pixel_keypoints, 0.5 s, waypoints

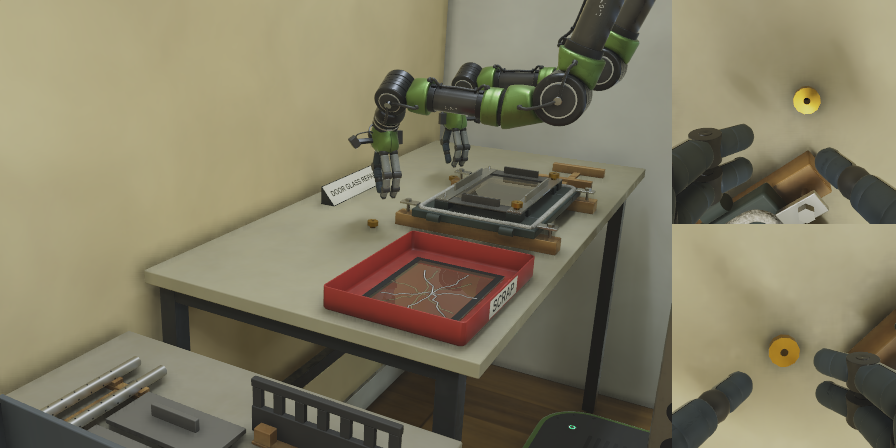R 330 -181 2152, 1 97 25, 33 23 -91, 38, tips 0 -29 145, 12 27 146, -12 27 147. L 110 -80 1744, 2 97 26, -28 -24 93, 38, tips 0 28 145, 12 -27 147, -12 -27 147. Base. Camera 578, 2 -95 -32

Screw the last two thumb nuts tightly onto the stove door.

R617339500609400502621406498t500500500i500499500m500500500 L536387509532462507540468511t500500500i500500500m500500500 B500500500
